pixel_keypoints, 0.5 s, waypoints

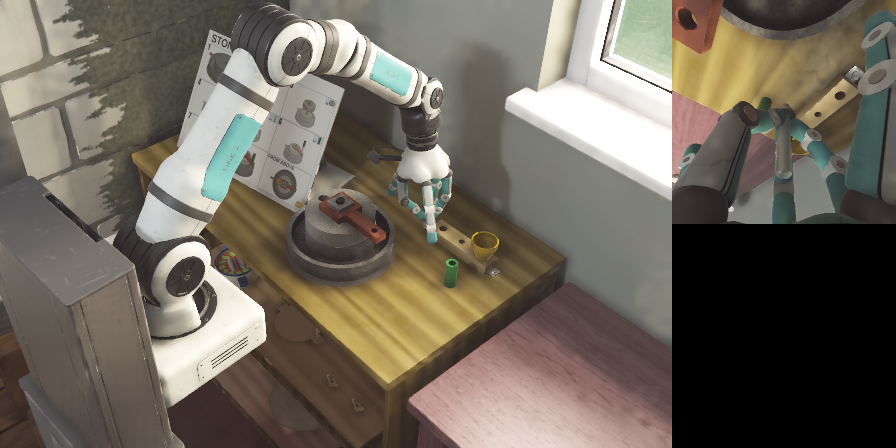R 180 -25 1654, 11 84 53, 94 -26 22, 5, tips 0 -11 145, 100 -32 140, 7 9 146, -6 7 147, -99 -32 140. Base. Camera 1199, 0 -76 -66

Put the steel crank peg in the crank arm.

R539388472534476470554471468t500527479i492502505m482477479r518476477l510504505
